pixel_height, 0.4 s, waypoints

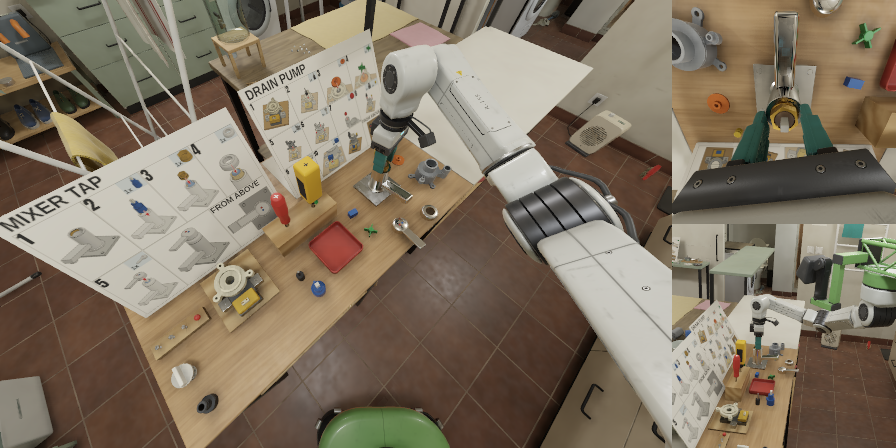R 128 462 423, 0 100 -1, -59 0 -81, 41. Base. Head 0 63. Camera 574, 0 89 45, 100 0 0

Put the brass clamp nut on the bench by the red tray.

R383161113500498500460 B500500500 E500499
